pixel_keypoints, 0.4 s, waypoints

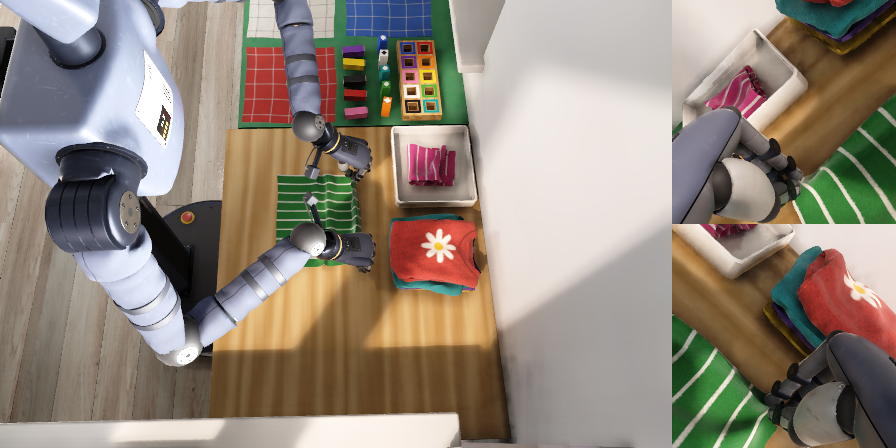R 49 72 1261, 2 36 93, 98 -17 4, 0, tips 14 41 124, 23 49 125, 2 48 125, -13 47 122, -27 49 109. L 47 -120 1337, 3 37 93, -99 -9 7, 0, tips 15 -41 124, 22 -50 126, 5 -47 125, -13 -47 122, -28 -49 110. Base. Camera 1985, 1 -37 -93

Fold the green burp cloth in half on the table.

R510508467508536470517534470t505531484i496482491m502492496r500501500l500500500 L508379469508417472516417471t504470485i496519490m500508495r500498500l500500500 B499500500
